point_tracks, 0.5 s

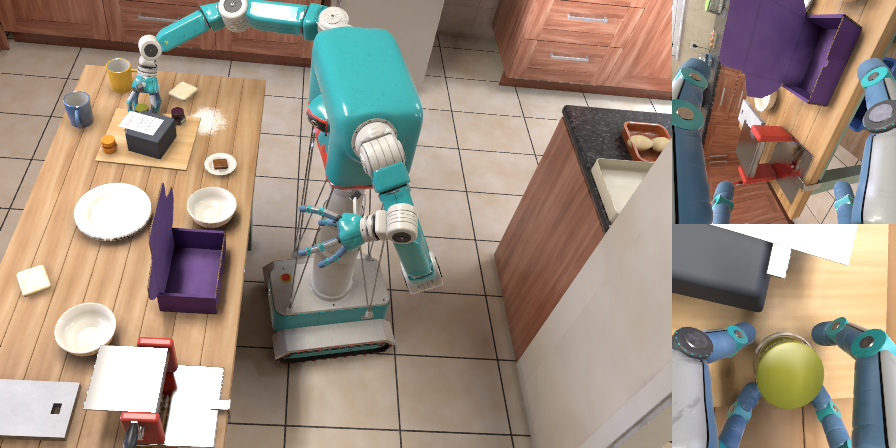R -630 -364 2055, -23 87 43, -71 -45 54, 59, tips 0 -36 123, 36 0 123, 0 36 123, -36 0 123. L -52 30 1446, -92 14 37, 27 -45 85, 126, tips 0 73 123, 73 0 123, 0 -73 123, -73 0 123. Base. Camera 2329, 11 -64 -76
0: (146.1, 75.9, 2.004)
1: (149.1, 115.9, 2.034)
2: (135.9, 107.4, 2.077)
3: (0.000, -0.036, 0.123)
4: (0.036, 0.000, 0.123)
5: (0.000, 0.036, 0.123)
6: (-0.036, 0.000, 0.123)
10: (361.0, 228.7, 1.401)
11: (321.5, 221.7, 1.508)
12: (302.3, 251.6, 1.384)
13: (0.000, 0.073, 0.123)
14: (0.073, 0.000, 0.123)
15: (0.000, -0.073, 0.123)
16: (-0.073, 0.000, 0.123)
base: (0.000, 0.000, 0.000)

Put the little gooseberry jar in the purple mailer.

0: (146.0, 76.0, 2.005)
1: (147.3, 115.0, 2.040)
2: (137.4, 108.6, 2.072)
3: (0.000, -0.026, 0.123)
4: (0.026, 0.000, 0.123)
5: (0.000, 0.026, 0.123)
6: (-0.028, 0.000, 0.123)
10: (360.9, 228.7, 1.401)
11: (321.5, 221.7, 1.508)
12: (302.2, 251.6, 1.384)
